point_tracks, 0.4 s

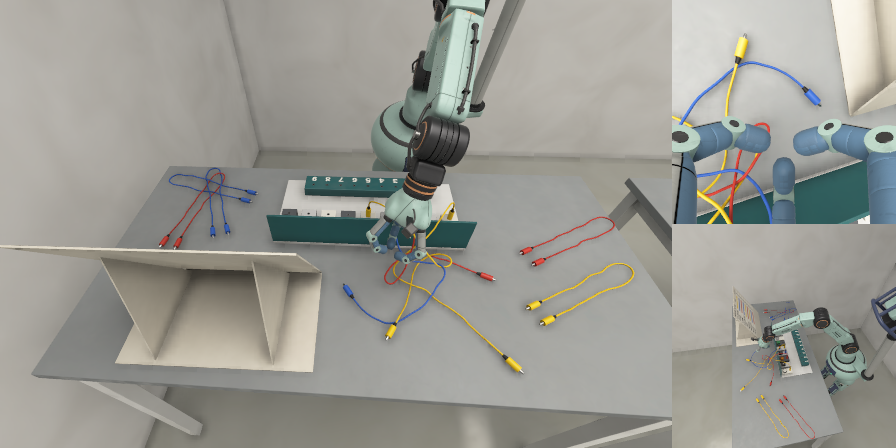R 113 63 677, -27 81 52, -72 -52 46, 20, tips 0 -20 131, 15 8 130, -14 8 130. Base. Camera 688, -2 -67 -74
0: (409.6, 204.9, 0.615)
1: (395.3, 257.7, 0.668)
2: (380.5, 247.1, 0.687)
3: (0.000, -0.020, 0.131)
4: (0.015, 0.008, 0.130)
5: (-0.014, 0.008, 0.130)
base: (0.000, 0.000, 0.000)

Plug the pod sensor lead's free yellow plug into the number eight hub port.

0: (419.1, 232.1, 0.619)
1: (407.0, 286.7, 0.659)
2: (385.9, 278.4, 0.664)
3: (0.000, -0.021, 0.133)
4: (0.019, 0.010, 0.132)
5: (-0.018, 0.011, 0.133)
